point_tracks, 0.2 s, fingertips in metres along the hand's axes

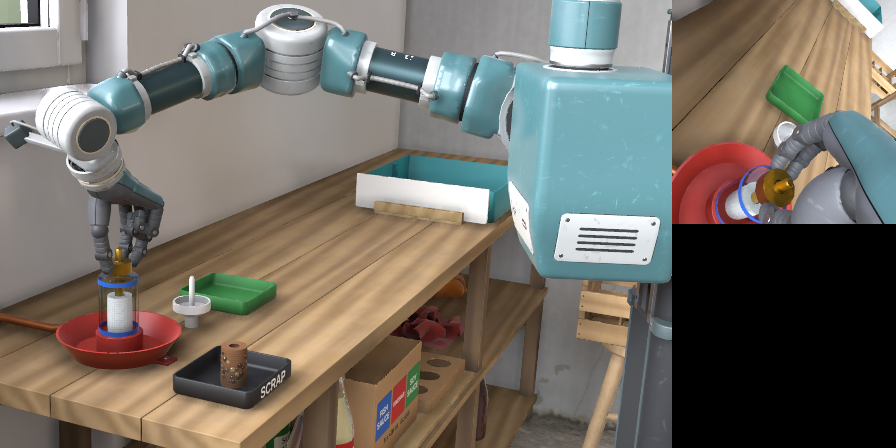R -285 47 1284, -5 96 26, 38 -22 90, 28, tips 17 26 124, 24 69 125, 6 69 125, -10 43 56, -22 42 51. Base. Camera 502, 4 -97 -25
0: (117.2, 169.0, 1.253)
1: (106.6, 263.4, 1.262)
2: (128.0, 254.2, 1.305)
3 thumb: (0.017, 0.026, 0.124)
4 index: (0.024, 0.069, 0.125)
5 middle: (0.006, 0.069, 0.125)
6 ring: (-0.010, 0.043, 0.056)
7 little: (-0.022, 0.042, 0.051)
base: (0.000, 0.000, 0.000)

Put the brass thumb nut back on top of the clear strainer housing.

0: (118.1, 168.7, 1.253)
1: (107.1, 263.4, 1.261)
2: (129.3, 253.9, 1.306)
3 thumb: (0.016, 0.025, 0.124)
4 index: (0.023, 0.071, 0.125)
5 middle: (0.006, 0.071, 0.125)
6 ring: (-0.011, 0.042, 0.056)
7 little: (-0.021, 0.042, 0.051)
base: (0.000, 0.000, 0.001)
